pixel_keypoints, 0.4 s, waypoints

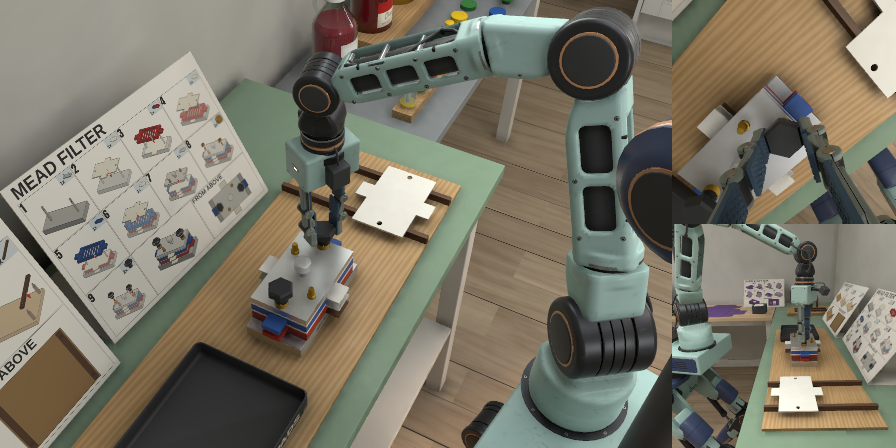R -21 5 1226, -1 69 73, 83 -40 39, 35. Base. Camera 1824, 1 -69 -73

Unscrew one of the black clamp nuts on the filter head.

R486420502474522493498483510 B500500500
